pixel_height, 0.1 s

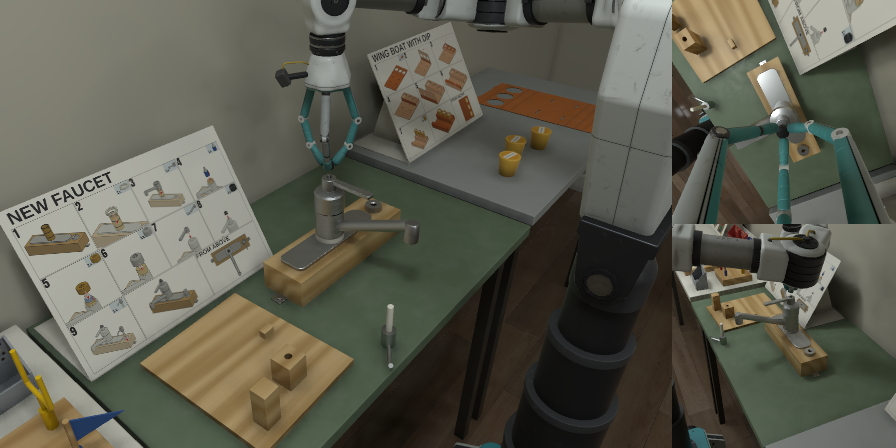R -14 481 923, 0 100 -1, 9 1 100, 15, tips 0 -16 199, 12 6 199, -12 7 199. Base. Camera 718, 0 56 83, 100 0 0

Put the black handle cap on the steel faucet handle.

R328167222498500500485t500507498i492495497m508494497 B500500500
